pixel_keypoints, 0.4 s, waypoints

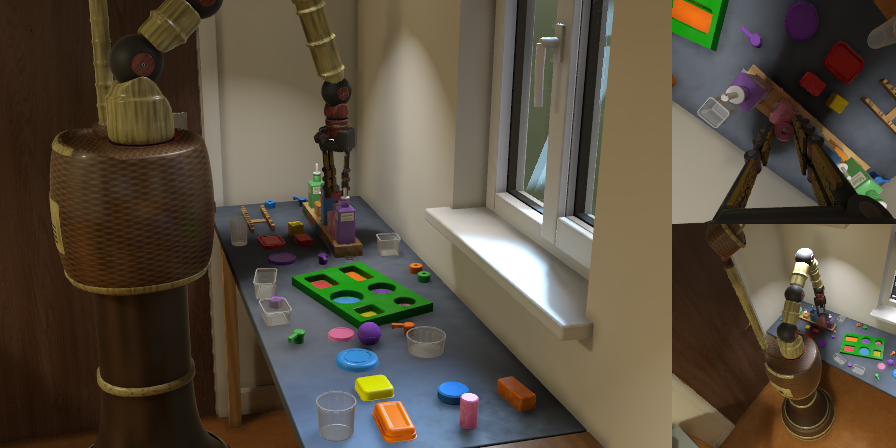R 5 -93 2496, 1 95 32, -84 -16 51, 31. Camera 1633, 0 -95 -32

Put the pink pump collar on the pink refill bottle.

R500392502507457502494453501
